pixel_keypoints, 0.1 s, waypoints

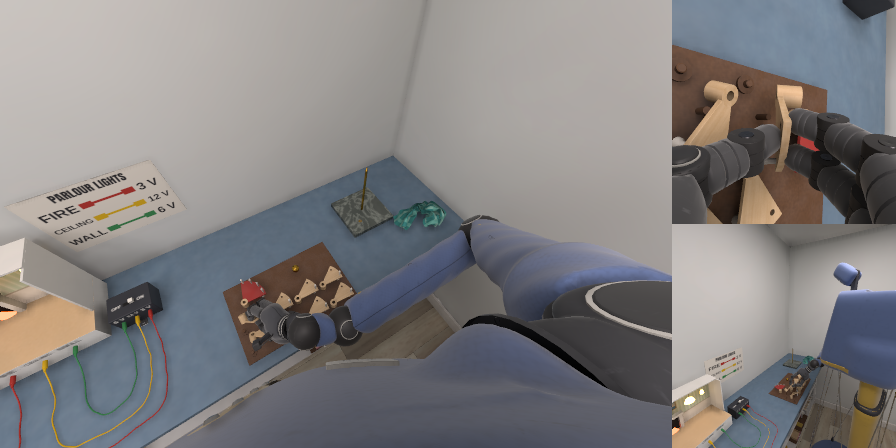R -237 287 800, -63 16 76, -40 -91 -14, 1, tips 0 -13 176, 15 11 178, -15 11 178. Base. Head -14 54. Camera 935, 0 -58 -81

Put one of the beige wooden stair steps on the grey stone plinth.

R439643488421639488420635490t500509496i500493497m500492497 B500500500 E502499
